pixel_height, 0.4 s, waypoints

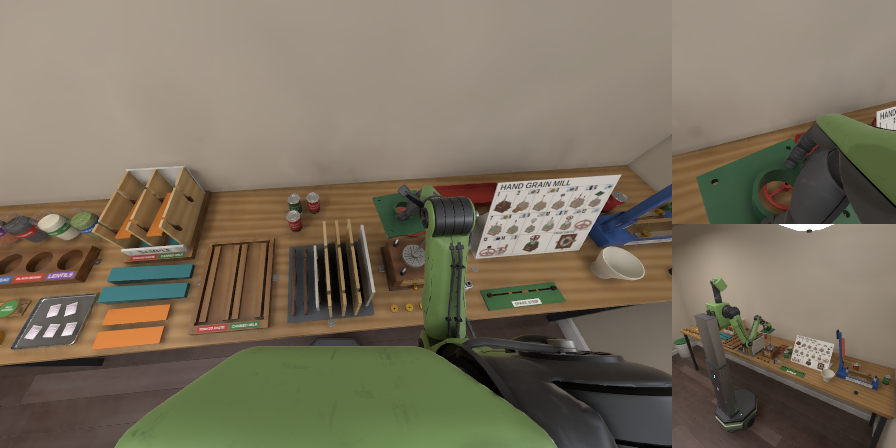R 189 497 359, -32 91 26, 63 0 77, 34, tips 15 14 124, 15 80 125, 6 46 62, -10 43 56. Base. Head 0 58. Camera 803, 0 85 53, 100 0 0

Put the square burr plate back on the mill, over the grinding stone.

R405208307500500500484t502522496i502477496m500500500r500500500 B500500447
